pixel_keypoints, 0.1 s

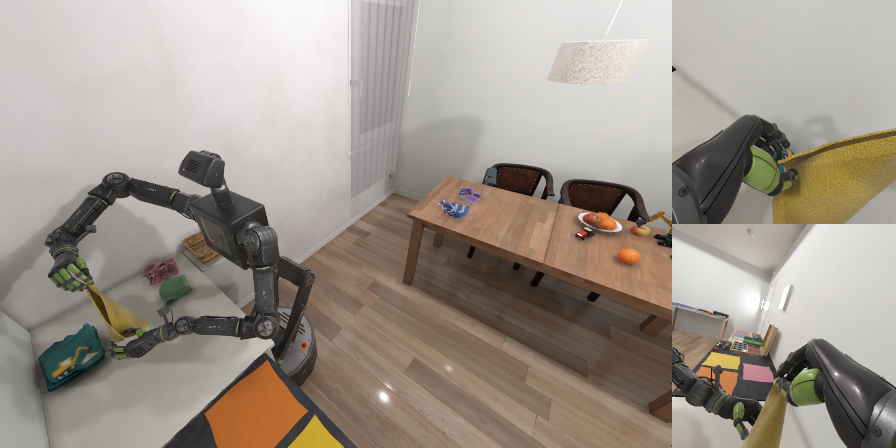R -821 195 842, 64 76 14, 30 -8 -95, 0, tips 16 47 122, 22 57 125, 3 55 124, -13 51 121, -28 53 109. L -769 407 900, -95 -7 30, 29 -56 78, 34, tips 15 -23 124, 21 -71 125, 4 -72 125, -13 -72 122, -28 -74 110. Base. Camera 1774, -4 -81 -58

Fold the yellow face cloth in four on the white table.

R226546500256585500253586500t502512495i498489496m501495498r500500500l500500500 L309679500293656505277681495t500500500i500500500m500500500r500500500l500500500 B500500500
